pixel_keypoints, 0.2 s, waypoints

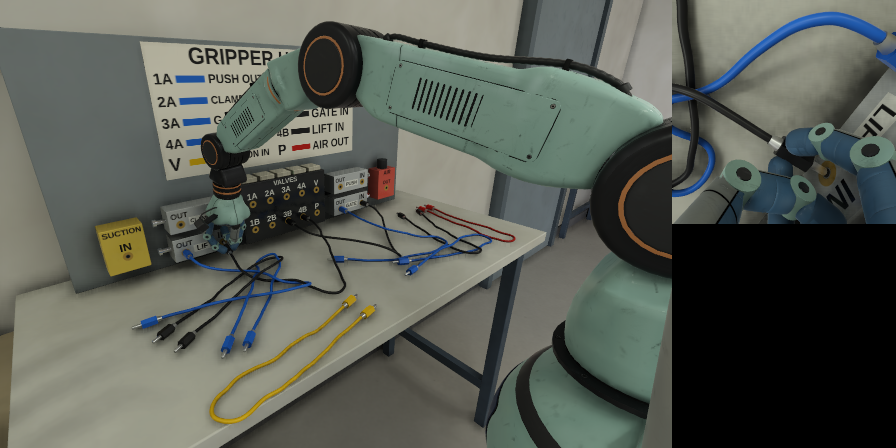R -257 60 848, -13 85 52, -62 -48 62, 18, tips 0 27 99, 12 3 142, -11 3 141. Base. Camera 413, -1 -93 -37

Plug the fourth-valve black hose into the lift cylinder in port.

R392471497396539505391530494t500501500i487498493m512499494 B500499500
